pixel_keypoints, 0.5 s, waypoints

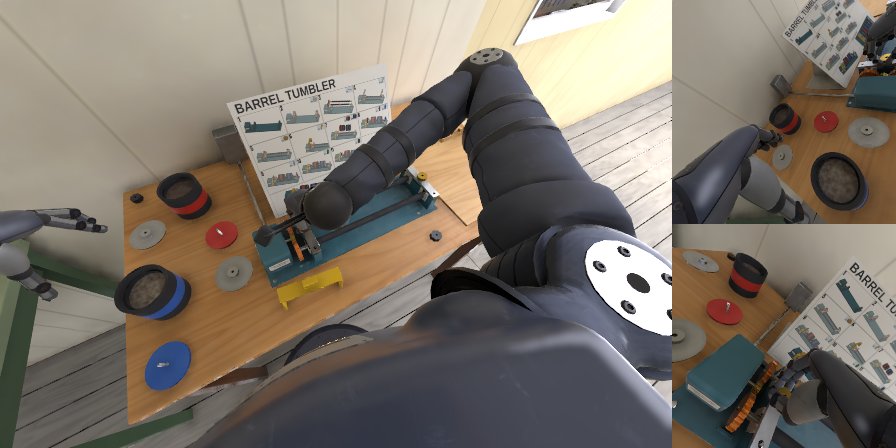R -81 5 543, -1 52 86, -53 -73 44, 6, tips 27 40 121, 23 58 124, 5 64 125, -10 43 56, -22 42 51. L -434 56 371, 0 52 85, -8 85 -52, 96, tips 15 12 123, 21 -106 124, 4 -106 125, -13 -107 122, -28 -104 102. Base. Camera 1386, 0 -52 -85

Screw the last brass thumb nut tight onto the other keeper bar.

R459454499467506501466496498t492519492i499487496m500483494r500500500l500500500 L145491498214602498262504499 B500500500
